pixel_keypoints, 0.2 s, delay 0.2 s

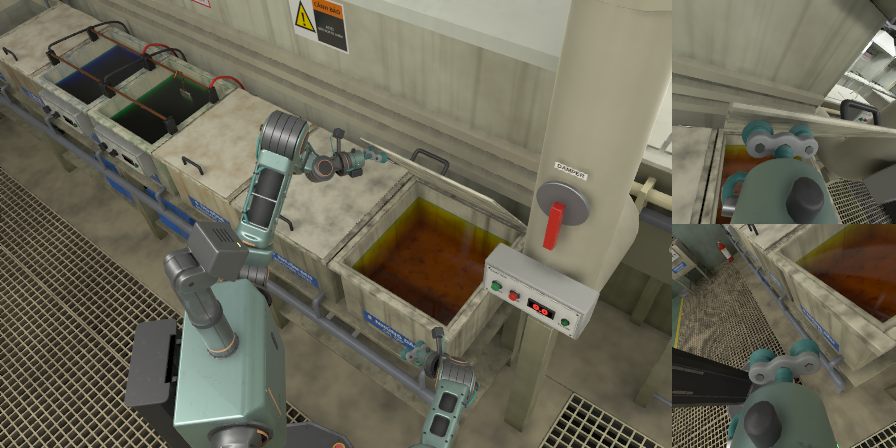R 209 342 1624, -42 -12 90, 86 -36 36, 40. L 122 -200 1707, 87 -27 40, 49 49 -72, 40. Camera 2449, -12 -64 -76

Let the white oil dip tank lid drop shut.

R601709500567693500584679500 L526393511565367500553355499
